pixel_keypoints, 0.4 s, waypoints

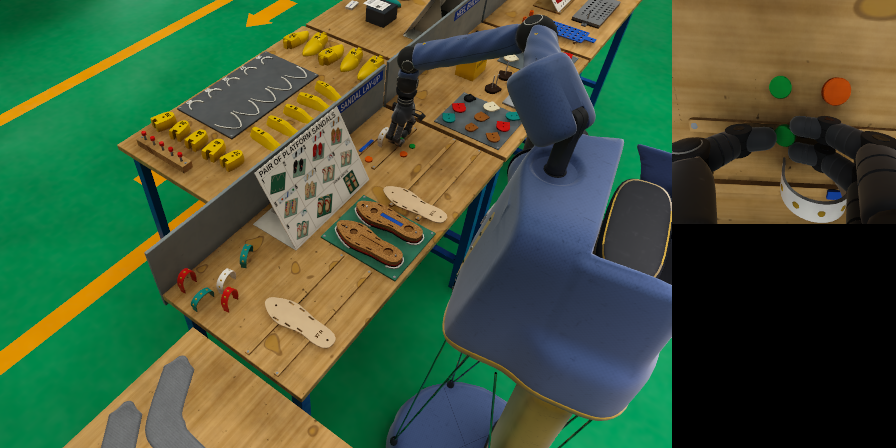R 254 -329 2268, -1 67 74, -61 59 -53, 12, tips 0 -19 158, 15 15 160, -15 16 160. Base. Camera 1484, 0 -67 -74

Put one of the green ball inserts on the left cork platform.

R566333491565368490561372493t500501500i500500500m500500500 B500500500
